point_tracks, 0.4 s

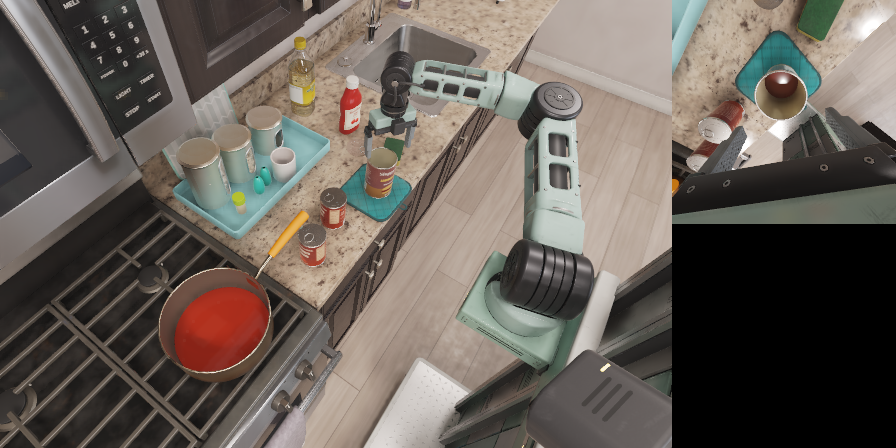R 143 -210 1103, 0 63 78, 93 -28 23, 110. Camera 1907, 3 -56 -83
0: (392.1, 109.7, 1.010)
1: (365.5, 152.4, 1.088)
2: (408.1, 141.0, 1.119)

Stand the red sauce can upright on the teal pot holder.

0: (407.5, 113.1, 0.949)
1: (372.3, 149.2, 1.040)
2: (415.2, 135.7, 1.075)
